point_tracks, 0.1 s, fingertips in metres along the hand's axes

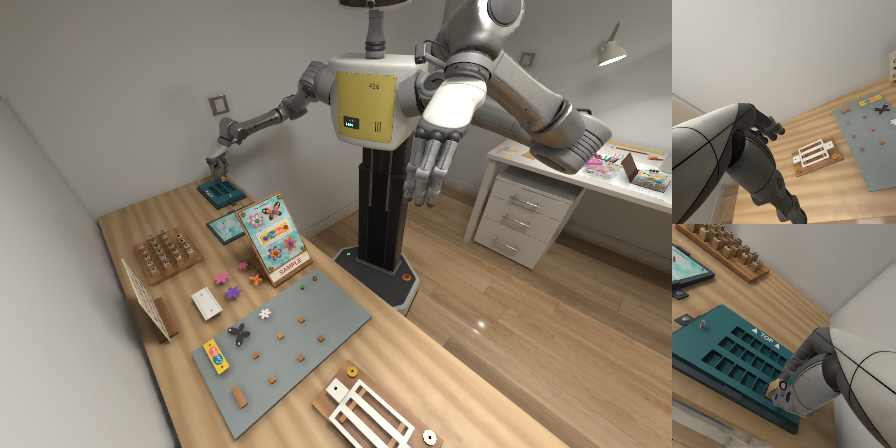R -557 -237 1367, 4 78 63, -76 43 -48, 4, tips 16 38 134, 17 66 135, 7 49 68, -11 46 61. L 150 -77 464, 4 78 63, 52 -55 65, 104, tips 9 10 133, 25 -112 135, 7 -113 135, -11 -113 131. Base. Camera 712, -4 -78 -63
0: (213.3, 151.4, 1.292)
1: (223.3, 173.6, 1.373)
2: (218.7, 175.3, 1.362)
3 thumb: (0.016, 0.038, 0.134)
4 index: (0.017, 0.066, 0.135)
5 middle: (0.007, 0.049, 0.068)
6 ring: (-0.011, 0.046, 0.061)
10: (439.5, 100.6, 0.389)
11: (436.4, 161.3, 0.504)
12: (412.7, 194.9, 0.424)
13 thumb: (0.009, 0.010, 0.133)
14 index: (0.025, -0.112, 0.135)
15 middle: (0.007, -0.113, 0.135)
16 ring: (-0.011, -0.113, 0.131)
base: (0.000, 0.000, 0.000)

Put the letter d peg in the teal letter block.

0: (214.2, 152.5, 1.296)
1: (223.4, 174.8, 1.376)
2: (219.5, 176.2, 1.366)
3 thumb: (0.017, 0.048, 0.131)
4 index: (0.019, 0.055, 0.132)
5 middle: (0.007, 0.048, 0.068)
10: (439.6, 100.4, 0.389)
11: (436.4, 161.2, 0.505)
12: (412.8, 194.7, 0.424)
